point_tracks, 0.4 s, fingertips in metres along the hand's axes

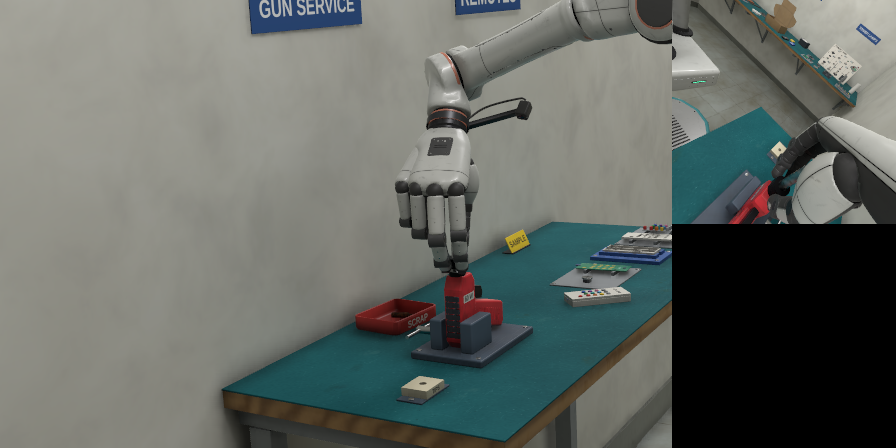R 180 49 1593, 8 98 20, -33 21 -92, 21, tips 21 45 177, 34 87 178, 9 88 177, -14 58 93, -30 55 84. Base. Camera 1305, -7 -98 -20
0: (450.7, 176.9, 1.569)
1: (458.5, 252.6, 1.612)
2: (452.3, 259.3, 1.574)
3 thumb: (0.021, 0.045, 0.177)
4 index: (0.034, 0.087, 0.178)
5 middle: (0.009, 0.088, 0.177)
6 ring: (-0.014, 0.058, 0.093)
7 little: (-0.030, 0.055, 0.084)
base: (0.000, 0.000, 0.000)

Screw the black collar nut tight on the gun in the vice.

0: (450.7, 176.7, 1.569)
1: (459.3, 254.1, 1.601)
2: (452.1, 257.6, 1.583)
3 thumb: (0.025, 0.074, 0.167)
4 index: (0.032, 0.072, 0.173)
5 middle: (0.008, 0.075, 0.173)
6 ring: (-0.014, 0.058, 0.086)
7 little: (-0.029, 0.057, 0.078)
